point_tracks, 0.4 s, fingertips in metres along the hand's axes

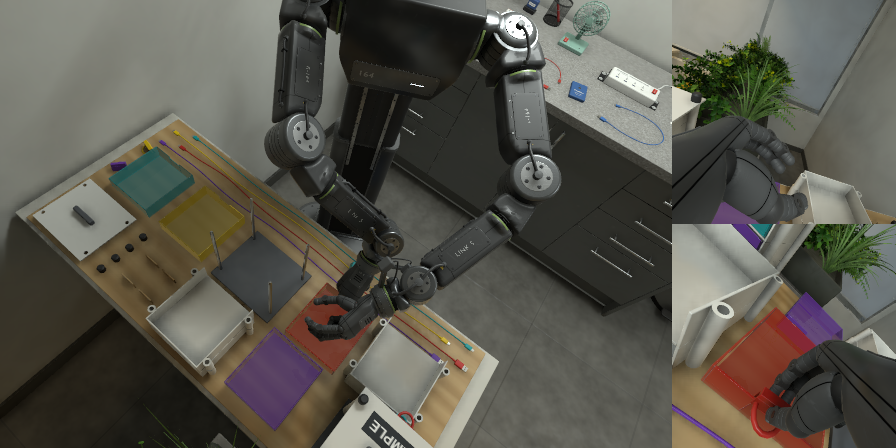R 40 188 998, -13 50 85, -60 64 -47, 7, tips 12 29 105, 20 48 105, 5 49 105, -8 34 51, -18 33 46. L -40 168 772, -91 -10 41, 32 -79 52, 28, tips 13 -19 104, 20 -59 105, 5 -60 105, -9 -34 55, -18 -33 50. Base. Camera 1010, 14 -50 -85
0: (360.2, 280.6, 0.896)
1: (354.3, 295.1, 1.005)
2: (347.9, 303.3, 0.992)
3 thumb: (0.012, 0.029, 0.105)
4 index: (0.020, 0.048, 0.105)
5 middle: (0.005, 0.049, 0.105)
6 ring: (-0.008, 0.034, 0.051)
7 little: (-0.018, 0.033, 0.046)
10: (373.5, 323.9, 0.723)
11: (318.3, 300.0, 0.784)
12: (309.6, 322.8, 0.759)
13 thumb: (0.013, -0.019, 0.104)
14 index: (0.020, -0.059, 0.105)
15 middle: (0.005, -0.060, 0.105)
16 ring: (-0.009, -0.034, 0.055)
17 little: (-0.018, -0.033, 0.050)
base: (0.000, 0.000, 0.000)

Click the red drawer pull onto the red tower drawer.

0: (359.9, 281.1, 0.897)
1: (353.2, 296.7, 1.005)
2: (348.5, 302.6, 0.995)
3 thumb: (0.013, 0.033, 0.104)
4 index: (0.020, 0.047, 0.105)
5 middle: (0.005, 0.046, 0.104)
6 ring: (-0.009, 0.034, 0.052)
7 little: (-0.018, 0.034, 0.046)
10: (373.5, 323.8, 0.723)
11: (318.3, 299.9, 0.784)
12: (309.6, 322.9, 0.759)
14 index: (0.020, -0.060, 0.105)
15 middle: (0.005, -0.061, 0.105)
17 little: (-0.018, -0.033, 0.049)
